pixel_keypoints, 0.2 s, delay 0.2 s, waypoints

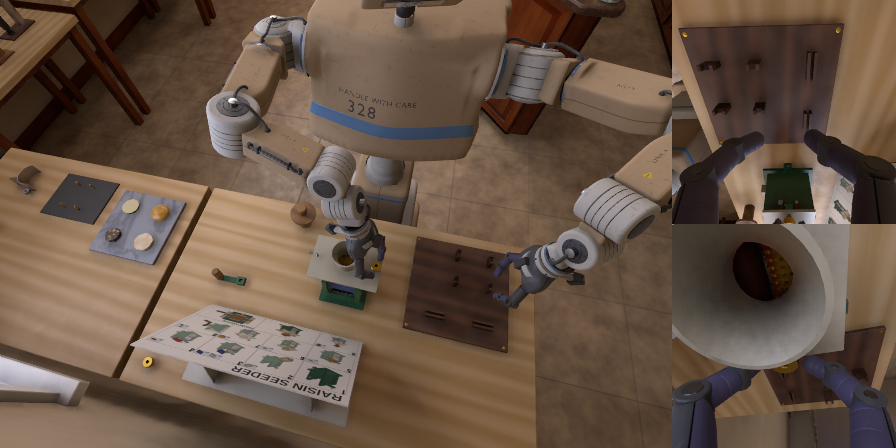R 94 98 818, 34 59 74, 49 -78 40, 34, tips 0 -26 146, 0 25 146. L 356 131 750, -18 41 89, -23 86 -45, 35, tips 0 26 146, 0 -26 147. Base. Camera 913, -4 -47 -88

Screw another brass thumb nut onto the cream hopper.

R517498437527562442539529447t500500500i500502500 L699563500661608498661568502t500500500i500500500
